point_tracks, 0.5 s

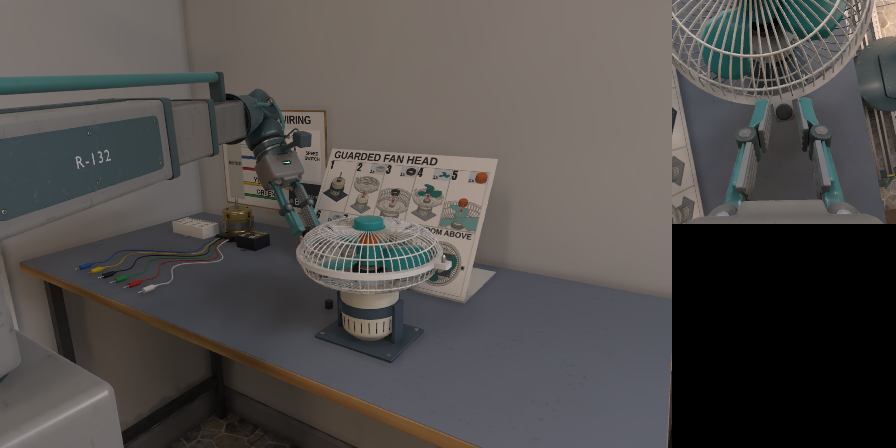R -57 -1 856, 42 89 -16, -70 21 -68, 25. Base. Camera 412, -2 -96 -27
0: (276.3, 163.6, 0.874)
1: (312.4, 219.9, 0.871)
2: (293.7, 225.1, 0.841)
base: (0.000, 0.000, 0.000)

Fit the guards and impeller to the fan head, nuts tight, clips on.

0: (272.6, 156.8, 0.891)
1: (307.9, 212.1, 0.887)
2: (289.5, 216.9, 0.857)
